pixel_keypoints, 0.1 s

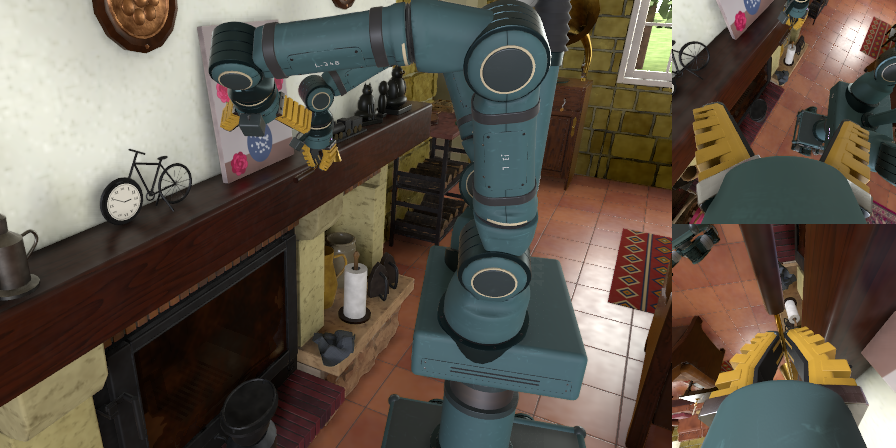R -41 -157 1400, 3 74 67, -89 -28 35, 3. L -112 -165 904, 9 28 95, 99 5 -11, 87. Camera 1523, 1 -91 -41

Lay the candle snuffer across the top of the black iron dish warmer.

R481362508486422508480421506 L416320513465375511400371512
